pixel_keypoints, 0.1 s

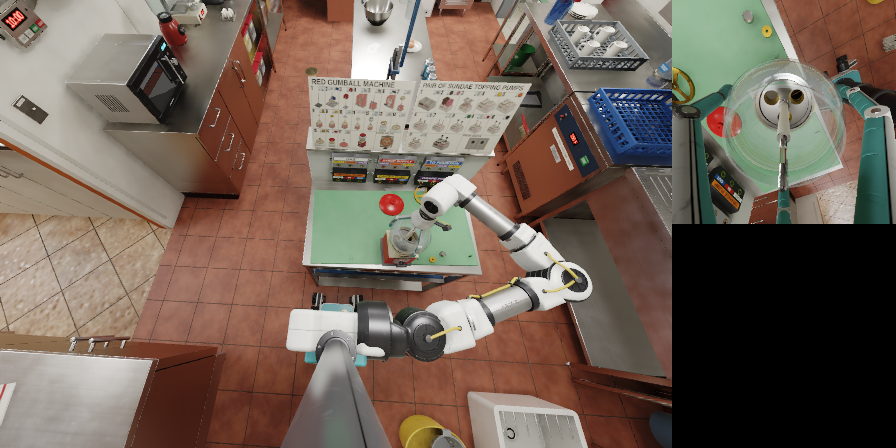R 309 44 933, 1 40 92, -87 47 -19, 162, tips 0 -88 200, 76 44 200, -75 43 200. Base. Camera 2025, -1 -40 -92

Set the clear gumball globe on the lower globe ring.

R582497503588500501556528503t501519504i476484504m523487504 B500500500
